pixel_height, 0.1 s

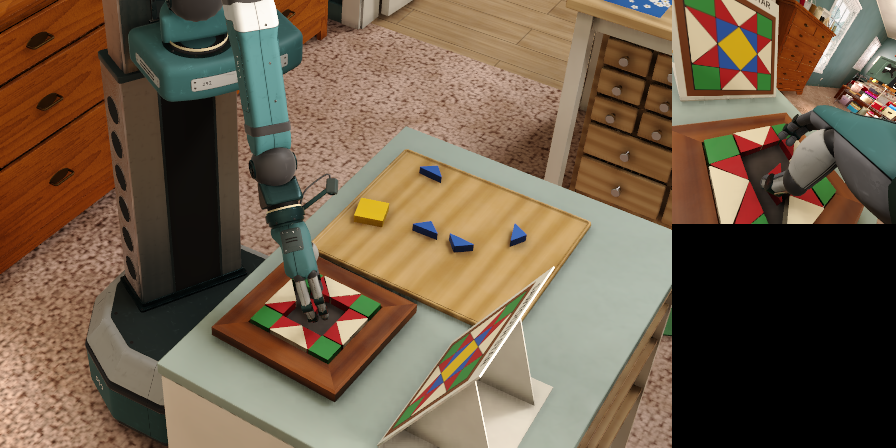R 17 1290 1321, 31 95 -9, 2 -10 -99, 58, tips 15 11 124, 24 84 125, 6 84 125. Base. Camera 1352, 2 65 76, 100 -4 0

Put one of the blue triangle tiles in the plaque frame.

R325306062490479518503t500498500i500501500m500501500 B500500500
